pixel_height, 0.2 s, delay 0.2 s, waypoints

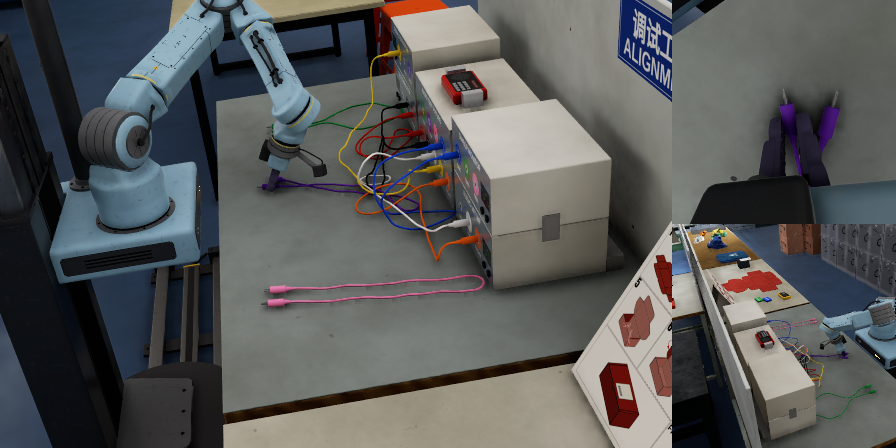R -242 874 1667, -41 91 7, 13 -2 99, 11. Base. Camera 889, -6 51 86, 99 11 0

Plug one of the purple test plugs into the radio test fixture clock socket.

R269176033500501500489 B500500500
